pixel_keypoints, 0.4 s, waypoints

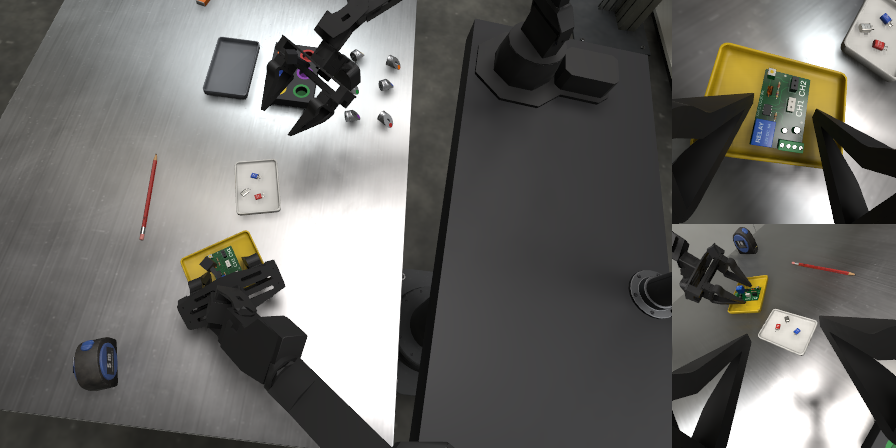R -90 -175 664, -62 73 28, -68 -68 27, 66. L -181 78 678, -31 -24 92, 90 -38 21, 57. Camera 679, 5 -39 -92

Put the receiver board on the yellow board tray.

R489247500461363501429317499 L397610483412553485370580487
